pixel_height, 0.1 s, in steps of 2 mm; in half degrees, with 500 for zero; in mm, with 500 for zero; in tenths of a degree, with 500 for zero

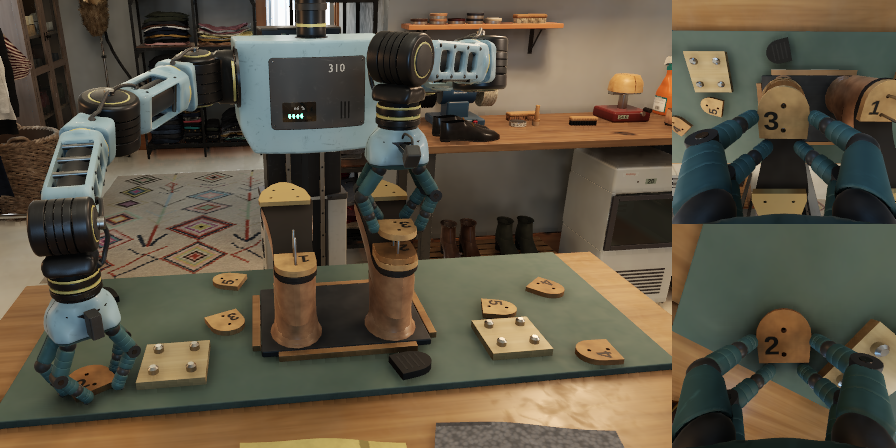R -317 476 634, 0 100 0, 74 0 67, 52, tips 18 -34 131, 19 34 131, -19 23 130, -19 -17 129. L 82 303 777, -1 100 0, -99 -1 -13, 49, tips 19 32 131, 19 -33 131, -19 -20 129, -19 19 128. Base. Camera 1383, 0 37 93, 100 0 0

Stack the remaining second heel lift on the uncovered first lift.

R091369462500500500485t500508499i500486498m500500500r500500500 L393217540500500500485t500492499i500514498m500500500r500500500 B500500500
